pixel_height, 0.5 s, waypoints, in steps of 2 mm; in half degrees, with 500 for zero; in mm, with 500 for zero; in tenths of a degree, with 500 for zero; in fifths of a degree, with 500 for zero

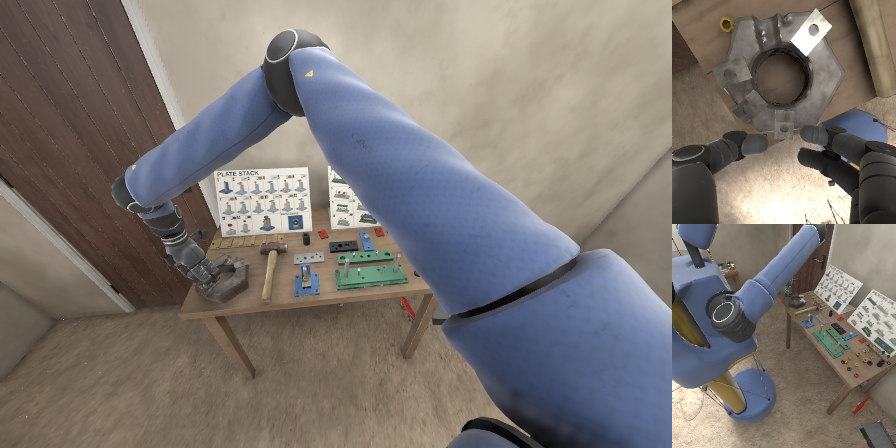R -439 599 459, 1 100 -1, 92 -2 -40, 34, tips 0 -29 158, 15 28 160, -15 27 160. Base. Head -14 38. Camera 1502, 0 62 78, 100 0 0

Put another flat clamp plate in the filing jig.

R206288429501500500501t500499500i500500500m500500500 B500500500
